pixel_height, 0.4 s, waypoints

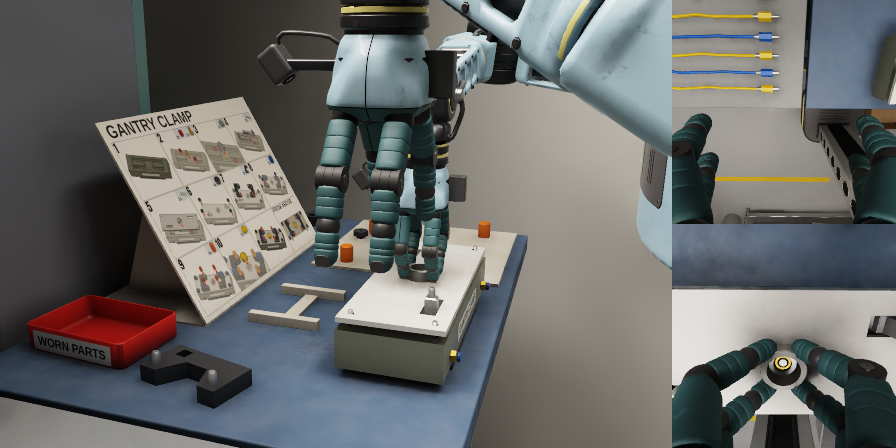R 110 289 845, 1 100 0, 31 0 95, 11, tips 19 -13 129, 19 14 130, -19 13 130, -19 -14 130. L 33 132 484, 0 100 0, 33 0 94, 112, tips 19 66 131, 19 -66 131, -19 -66 131, -19 66 131. Base. Camera 370, 0 26 96, 100 0 0

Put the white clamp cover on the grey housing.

R420273072500500500489t498522488i502463474m502463474r502538473 L381223238500500500500 B500500500
